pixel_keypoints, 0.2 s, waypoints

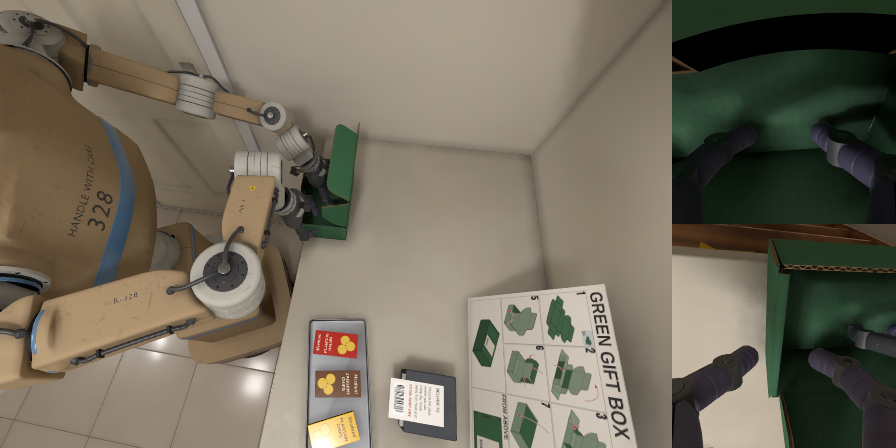R -60 -6 806, 36 27 89, 7 -96 27, 37, tips 0 -27 146, 0 26 147. L 1 -98 935, 46 44 77, 19 -90 40, 40, tips 0 28 146, 0 -28 146. Base. Camera 1670, -4 -41 -91

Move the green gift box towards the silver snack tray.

R455475505476509506478483503t500503499i500494498 L479420511500438512497467510t500501501i500500502 B500500500
